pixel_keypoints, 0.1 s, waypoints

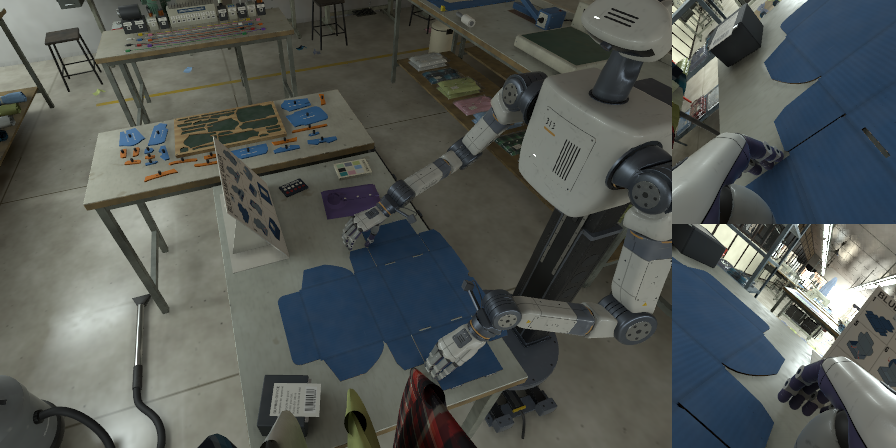R 76 69 1324, -30 79 54, -83 6 -55, 58, tips 15 10 124, 21 82 125, 4 83 125, -12 84 122, -28 86 109. L 300 355 1044, 9 68 72, 93 -32 18, 96, tips 15 12 123, 21 -106 124, 4 -106 125, -13 -107 122, -28 -104 102. Base. Camera 1799, -4 -70 -71

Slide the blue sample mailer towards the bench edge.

R534488503531529505511533501t500492501i500500500m500501500r500500500 L616666501630685501592710502t500500500i500500500m500503500 B500500500
